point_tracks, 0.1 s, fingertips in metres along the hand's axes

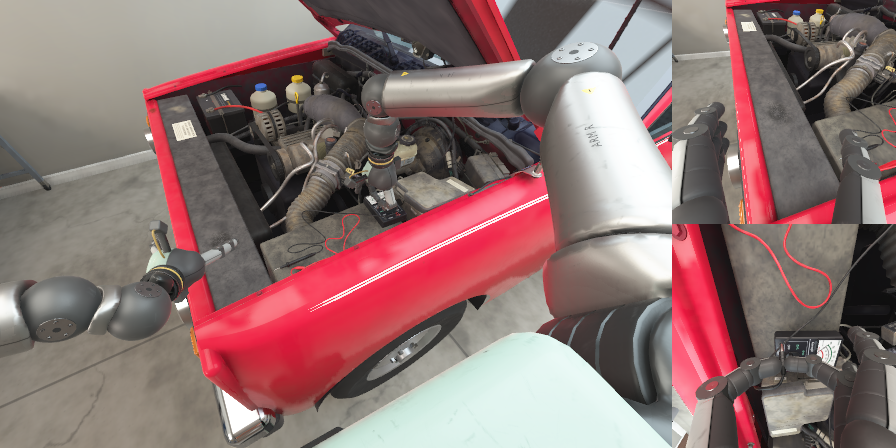R 120 -59 784, 10 62 78, -49 -66 58, 2, tips 0 -12 129, 23 78 145, 0 8 131, -23 78 145. L -298 51 606, -13 -29 95, 99 -11 10, 126, tips 0 76 145, 23 -74 147, 0 -74 147, -23 -74 147. Base. Head -25 48. Camera 1649, 0 -67 -74
0: (379.5, 168.5, 0.690)
1: (380.6, 204.1, 0.777)
2: (376.1, 199.3, 0.790)
3 thumb: (0.000, -0.012, 0.129)
4 index: (0.023, 0.078, 0.145)
5 middle: (0.000, 0.008, 0.131)
6 ring: (-0.023, 0.078, 0.145)
10: (172.8, 271.9, 0.492)
11: (231.0, 242.6, 0.613)
12: (160.5, 250.8, 0.599)
13 thumb: (0.000, 0.076, 0.145)
14 index: (0.023, -0.074, 0.147)
15 middle: (0.000, -0.074, 0.147)
16 ring: (-0.023, -0.074, 0.147)
base: (0.000, 0.000, 0.000)
head: (-0.437, 0.836)

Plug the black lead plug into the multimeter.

0: (382.5, 167.5, 0.693)
1: (383.5, 202.7, 0.781)
2: (379.3, 198.4, 0.792)
3 thumb: (0.000, -0.006, 0.126)
5 middle: (0.000, 0.000, 0.127)
10: (164.6, 273.1, 0.485)
11: (224.9, 243.7, 0.607)
12: (153.4, 252.2, 0.592)
